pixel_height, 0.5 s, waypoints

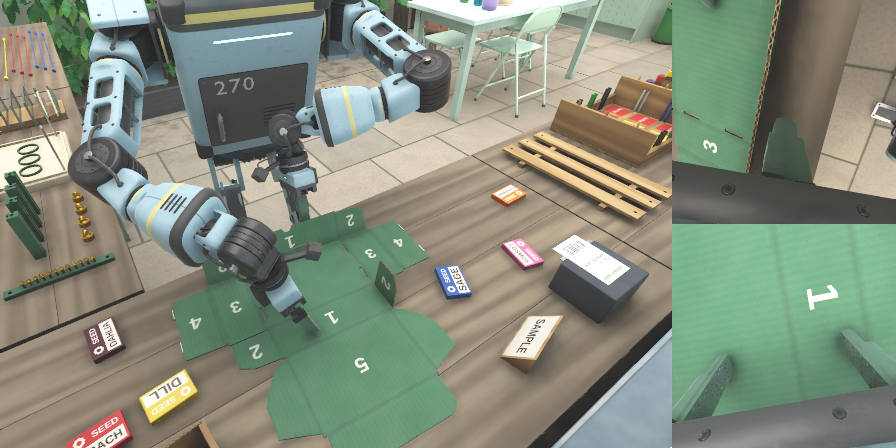R -76 617 461, 30 94 17, 50 0 -87, 109. L -74 581 678, 16 94 -31, -44 35 83, 0. Base. Camera 634, 0 66 75, 100 0 0

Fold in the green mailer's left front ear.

R297307007500499500501 L338206037536500519520 B500500500
